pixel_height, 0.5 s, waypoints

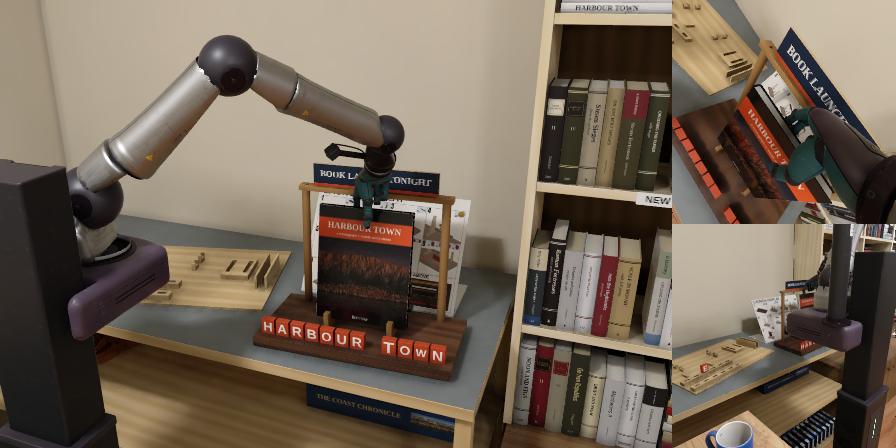R 60 499 1346, -2 100 -5, -13 5 99, 50, tips 16 17 124, 26 87 124, 5 77 125, -9 40 64, -21 38 58. Base. Camera 802, 0 36 93, 100 1 0

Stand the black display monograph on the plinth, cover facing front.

R364217303505507499495t500500500i502491501m501499500r500500502l500501501 B500500500
